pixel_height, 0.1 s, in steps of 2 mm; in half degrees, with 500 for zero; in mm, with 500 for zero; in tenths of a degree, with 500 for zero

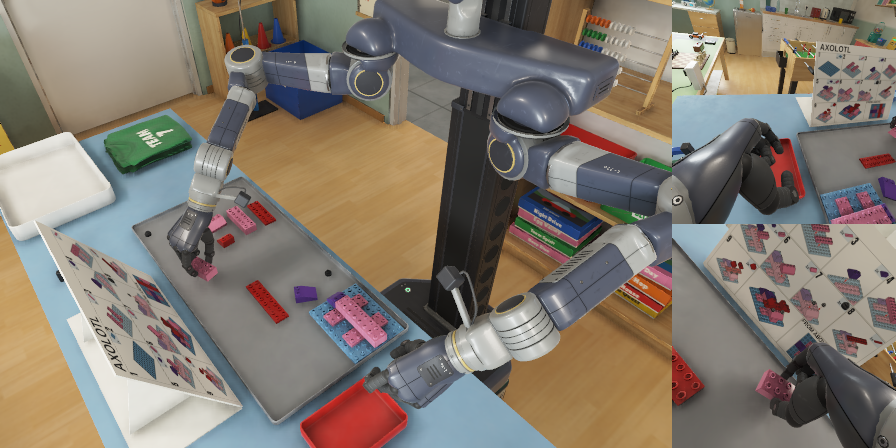R -332 813 781, 0 100 0, -58 0 -82, 14, tips 15 26 124, 15 67 125, 7 44 64, -10 41 57, -22 41 51. L 45 699 450, -40 73 56, 74 -10 66, 15, tips 17 -26 107, 17 -67 108, 6 -44 74, -10 -40 66, -22 -39 59. Base. Camera 1649, -3 67 74, 100 4 0

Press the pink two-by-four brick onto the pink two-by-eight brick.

R218268423500482500486t502520494i503480494m500501499r499501499l500500500 L382363475500500500501t500501500i500500500m500500499r500500500l500500500 B500500500
